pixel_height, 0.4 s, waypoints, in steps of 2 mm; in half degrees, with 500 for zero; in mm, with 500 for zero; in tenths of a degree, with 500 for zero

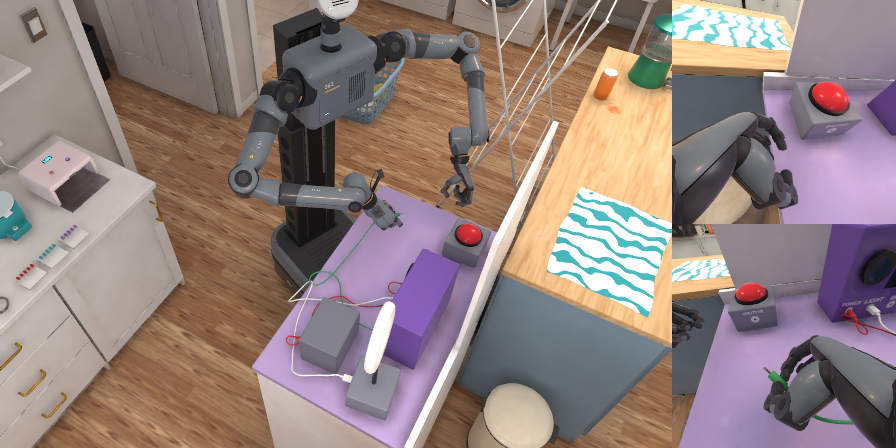R 203 1511 1243, 36 80 48, 53 25 -81, 0, tips 30 34 106, 25 55 109, 6 45 63, -14 43 57. L 410 1508 1318, -55 70 -46, -83 -36 43, 16, tips 17 -24 108, 26 -69 109, 6 -44 75, -13 -40 67. Base. Camera 2421, 0 78 63, 100 -1 0

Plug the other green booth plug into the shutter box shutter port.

R411218454531539505501t499519489i498481485m500500500r500499501 L450200457500500500501t500500500i500500500m500500500r500500500 B500500500
